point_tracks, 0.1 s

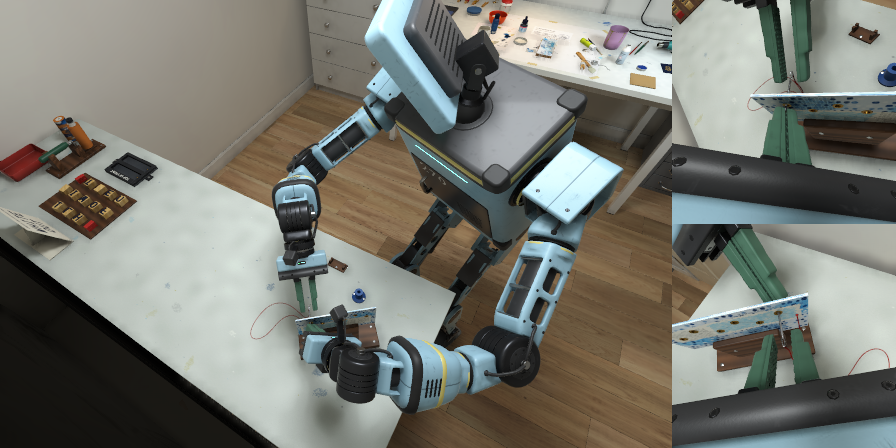R -64 189 868, 13 98 12, -99 14 -6, 17. L -52 235 829, -43 -11 90, 88 18 44, 1. Base. Camera 1741, -4 -62 -78
0: (300.0, 253.9, 0.854)
1: (315.5, 303.1, 0.869)
2: (299.5, 305.7, 0.867)
10: (334.7, 352.0, 0.722)
11: (315.6, 329.4, 0.834)
12: (307.2, 328.9, 0.825)
base: (0.000, 0.000, 0.000)

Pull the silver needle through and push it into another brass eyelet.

0: (300.0, 253.9, 0.854)
1: (315.5, 303.1, 0.869)
2: (299.6, 305.7, 0.867)
10: (334.7, 352.7, 0.721)
11: (315.4, 330.0, 0.833)
12: (307.3, 329.5, 0.824)
